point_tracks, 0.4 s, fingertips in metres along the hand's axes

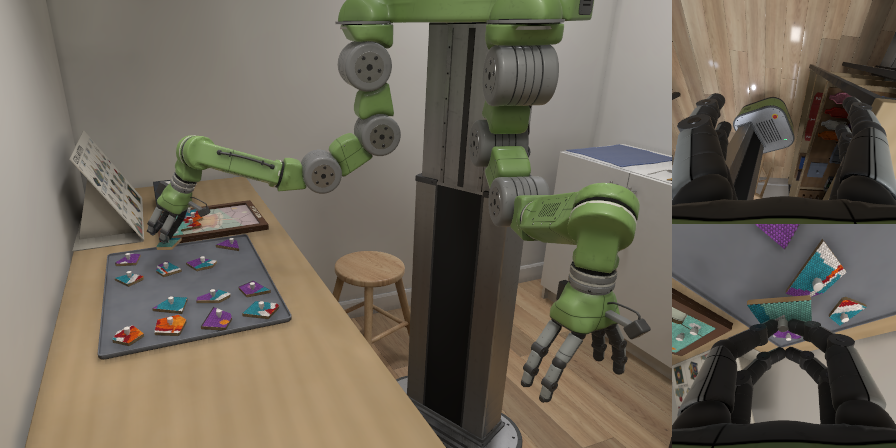R -454 24 1352, -47 78 41, -19 36 -91, 8, tips 18 -13 146, 18 11 146, -18 8 145, -18 -6 145. L 362 226 791, 1 93 37, -91 16 -38, 126, tips 18 74 147, 18 -74 147, -18 -74 147, -18 74 147. Base. Camera 601, -1 -93 -37
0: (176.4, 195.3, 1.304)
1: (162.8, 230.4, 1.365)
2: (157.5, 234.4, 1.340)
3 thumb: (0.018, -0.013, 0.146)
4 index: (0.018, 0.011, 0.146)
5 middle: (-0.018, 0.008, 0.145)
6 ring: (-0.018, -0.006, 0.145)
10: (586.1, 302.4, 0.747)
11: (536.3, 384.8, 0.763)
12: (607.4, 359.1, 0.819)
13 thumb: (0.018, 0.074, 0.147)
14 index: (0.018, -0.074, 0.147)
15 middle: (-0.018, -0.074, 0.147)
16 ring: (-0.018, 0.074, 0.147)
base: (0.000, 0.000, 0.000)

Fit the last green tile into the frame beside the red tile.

0: (182.8, 185.9, 1.382)
1: (179.0, 216.3, 1.465)
2: (172.7, 218.4, 1.451)
3 thumb: (0.018, -0.008, 0.145)
4 index: (0.018, 0.005, 0.144)
5 middle: (-0.018, 0.006, 0.144)
6 ring: (-0.018, -0.004, 0.144)
10: (586.0, 302.4, 0.747)
11: (536.2, 384.9, 0.763)
12: (607.3, 359.1, 0.819)
